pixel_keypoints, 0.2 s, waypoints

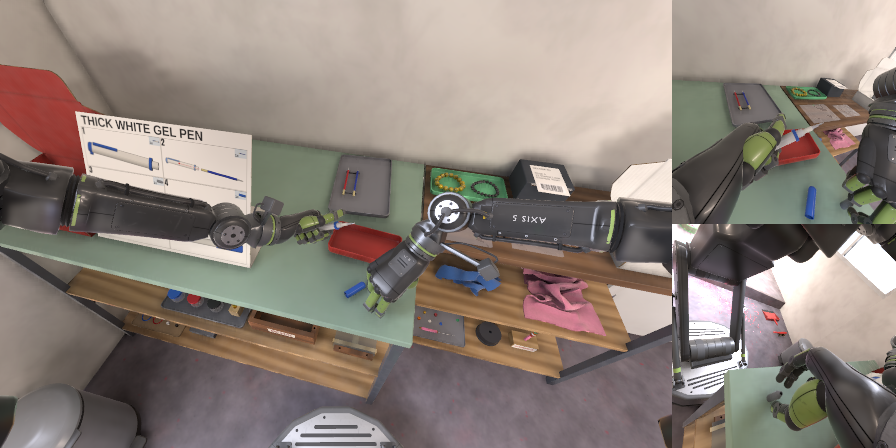R 102 160 565, -9 65 75, -80 40 -44, 26, tips 15 27 124, 24 68 125, 6 67 125, -10 41 61, -22 39 56. L -3 52 596, 70 64 30, -34 68 -65, 0, tips 54 -100 78, 23 -46 56, 5 -44 53, -13 -42 47, -29 -43 45. Base. Head 0 49. Camera 571, 0 -66 -76

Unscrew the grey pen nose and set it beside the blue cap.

R577555455565598460551613464t500500500i500499500m500499500r500500502l500501501 L460470500497529527500518524t500500500i500499500m500499501r500499501l500500501 B500500500 E500500
